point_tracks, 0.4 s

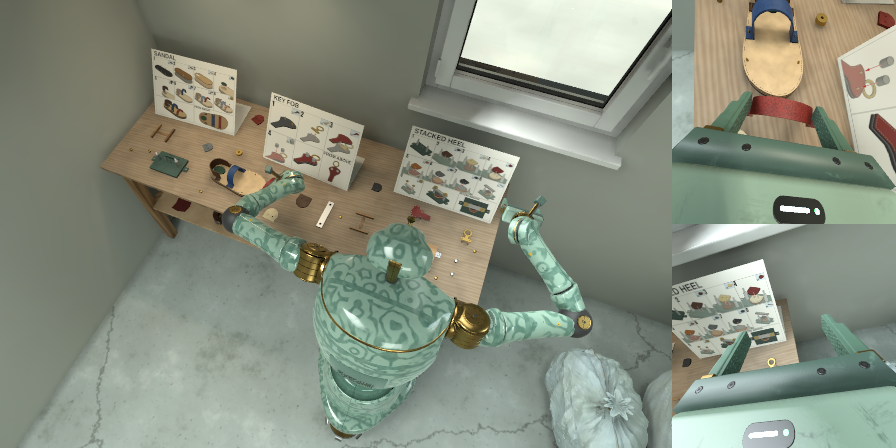R 619 -56 1463, 33 -38 86, 92 34 -20, 99. L -270 -164 1803, -54 -5 84, 64 -67 38, 85. Base. Camera 1589, -1 -48 -88
0: (521.3, 219.8, 1.359)
1: (502.3, 200.5, 1.475)
2: (538.0, 212.3, 1.451)
10: (282.3, 182.3, 1.702)
11: (278.2, 175.3, 1.823)
12: (260.5, 191.4, 1.783)
base: (0.000, 0.000, 0.000)

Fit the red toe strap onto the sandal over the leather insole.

0: (521.4, 219.8, 1.360)
1: (502.4, 200.5, 1.475)
2: (538.1, 212.3, 1.451)
10: (270.1, 177.3, 1.724)
11: (261.5, 173.5, 1.838)
12: (249.1, 190.0, 1.797)
